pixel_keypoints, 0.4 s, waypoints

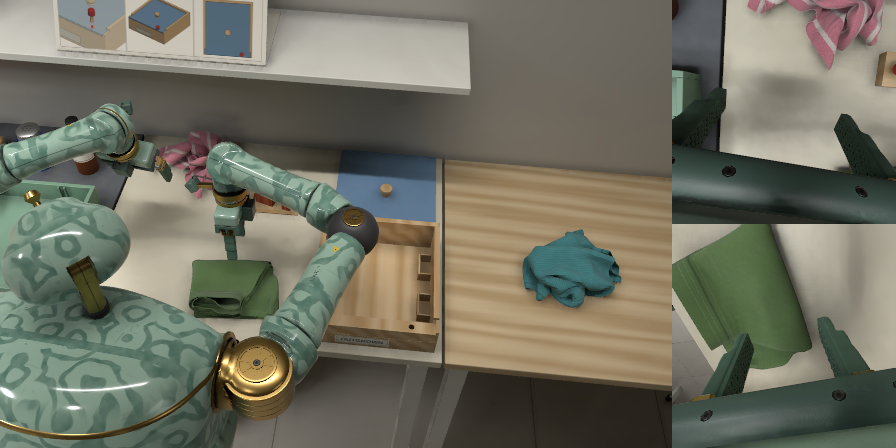R -212 39 1426, -2 75 66, 11 -66 75, 64. L -419 -116 1457, 3 30 95, 97 20 -10, 106. Base. Camera 1213, 2 -64 -77

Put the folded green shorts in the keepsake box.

R392483528394565525399527525 L292382509338417511280409508 B500500500
